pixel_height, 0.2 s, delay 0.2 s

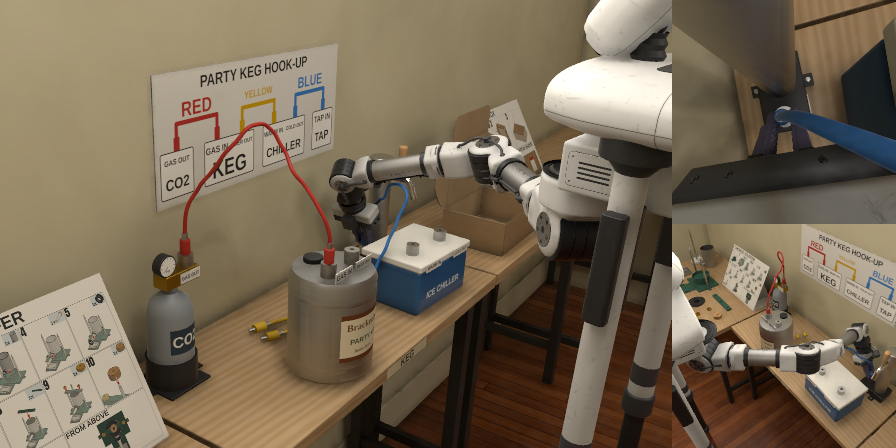R 105 751 1835, 27 87 41, 83 0 -56, 18. Base. Camera 828, 2 36 93, 100 -4 0

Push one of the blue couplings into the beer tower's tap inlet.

R363237077500500500523
